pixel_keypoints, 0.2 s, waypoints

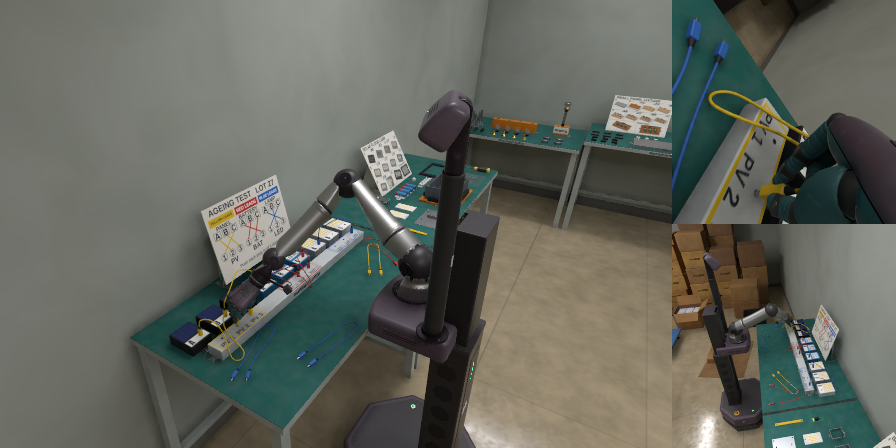R -328 316 1456, -37 75 55, -53 32 -79, 0, tips 14 36 125, 16 57 126, 7 45 63, -10 43 56, -22 42 51. Base. Camera 1040, 0 -88 -47

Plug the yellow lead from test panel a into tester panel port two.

R411604500404637500399641500t505532485i507466483m500500500r500500500l500500500 B500500500
